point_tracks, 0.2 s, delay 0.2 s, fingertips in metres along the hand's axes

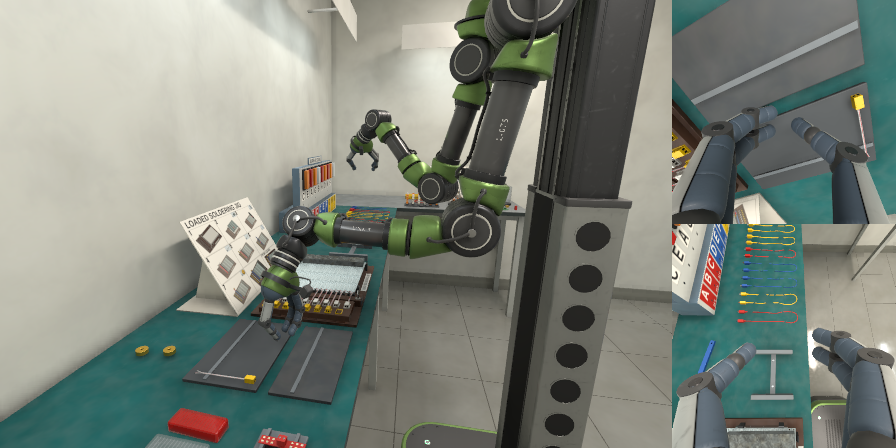R 116 -241 1459, 14 61 78, 99 -4 -15, 62, tips 0 -40 146, 12 39 146, -12 39 147. L -119 236 773, 0 97 25, -65 19 -73, 16, tips 0 17 145, 12 -16 147, -12 -16 146. Base. Camera 481, 0 -97 -24
0: (360.3, 142.8, 1.366)
1: (353.0, 166.1, 1.465)
2: (372.6, 164.9, 1.453)
3 thumb: (0.000, -0.040, 0.146)
4 index: (0.012, 0.039, 0.146)
5 middle: (-0.012, 0.039, 0.147)
10: (279.3, 279.2, 0.743)
11: (275.4, 332.7, 0.759)
12: (287.7, 326.1, 0.786)
13 thumb: (0.000, 0.017, 0.145)
14 index: (0.012, -0.016, 0.147)
15 middle: (-0.012, -0.016, 0.146)
base: (0.000, 0.000, 0.000)

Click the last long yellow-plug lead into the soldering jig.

0: (360.3, 142.8, 1.365)
1: (353.0, 166.1, 1.465)
2: (372.6, 164.9, 1.453)
3 thumb: (0.000, -0.040, 0.145)
10: (247.9, 300.8, 0.664)
11: (247.8, 361.5, 0.676)
12: (255.1, 350.8, 0.710)
13 thumb: (0.000, 0.016, 0.145)
15 middle: (-0.012, -0.015, 0.146)
